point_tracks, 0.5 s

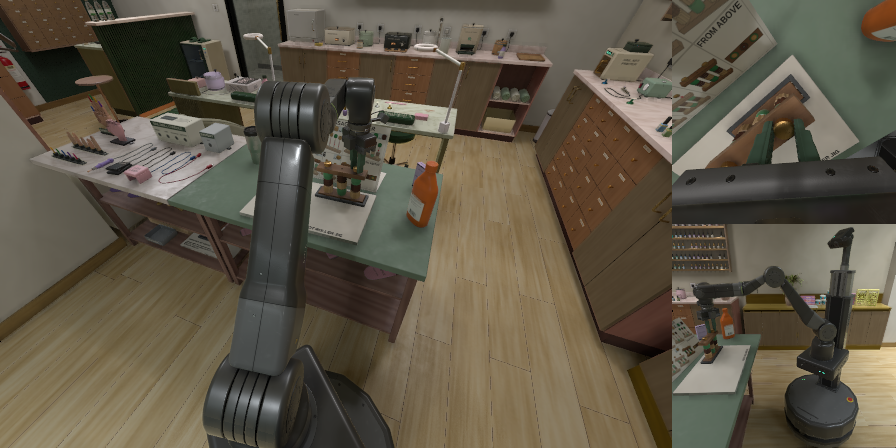R 68 -186 848, 0 73 68, 56 56 -60, 24. Base. Head -32 43. Camera 594, 0 -73 -68
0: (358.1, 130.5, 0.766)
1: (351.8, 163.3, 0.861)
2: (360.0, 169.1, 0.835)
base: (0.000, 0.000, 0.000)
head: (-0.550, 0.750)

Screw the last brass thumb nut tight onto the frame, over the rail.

0: (358.2, 130.5, 0.766)
1: (358.1, 163.4, 0.861)
2: (353.6, 168.9, 0.836)
head: (-0.548, 0.751)
